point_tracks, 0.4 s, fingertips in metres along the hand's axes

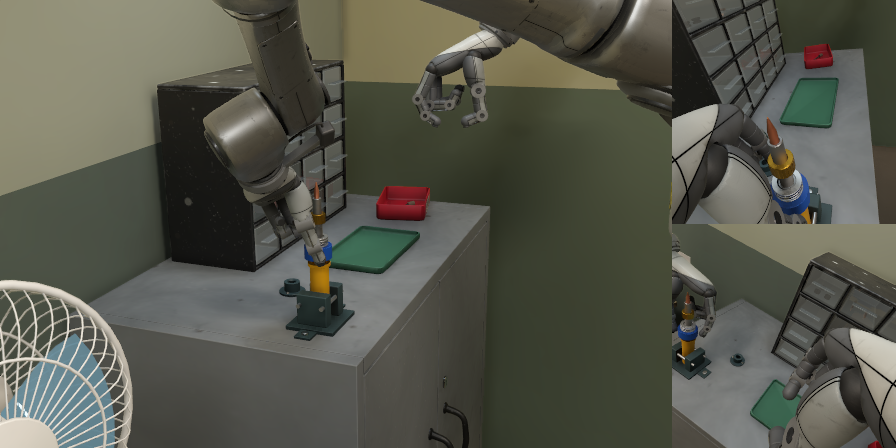R 175 -150 1228, -3 100 7, -97 -5 22, 16, tips 16 28 122, 18 74 124, 7 47 80, -11 43 71. L -28 31 1091, 41 85 34, 19 29 -94, 26, tips 14 -22 134, 17 -80 135, 7 -47 80, -11 -43 71. Base. Camera 1364, -2 -95 -30
0: (453.4, 44.1, 1.220)
1: (462.0, 124.3, 1.224)
2: (438.1, 123.8, 1.232)
3 thumb: (0.016, 0.028, 0.122)
4 index: (0.018, 0.074, 0.124)
5 middle: (0.007, 0.047, 0.080)
6 ring: (-0.011, 0.043, 0.071)
10: (276.2, 168.8, 1.050)
11: (317.4, 251.6, 1.070)
12: (311.9, 240.9, 1.112)
13 thumb: (0.014, -0.022, 0.134)
14 index: (0.017, -0.080, 0.135)
15 middle: (0.007, -0.047, 0.080)
16 ring: (-0.011, -0.043, 0.071)
base: (0.000, 0.000, 0.000)

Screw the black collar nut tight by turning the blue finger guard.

0: (453.4, 44.2, 1.220)
1: (462.0, 124.3, 1.224)
2: (438.1, 123.8, 1.232)
4 index: (0.017, 0.073, 0.124)
10: (277.3, 167.6, 1.052)
11: (318.0, 249.6, 1.074)
12: (313.5, 240.5, 1.110)
13 thumb: (0.014, -0.024, 0.133)
14 index: (0.016, -0.074, 0.135)
16 ring: (-0.011, -0.043, 0.070)
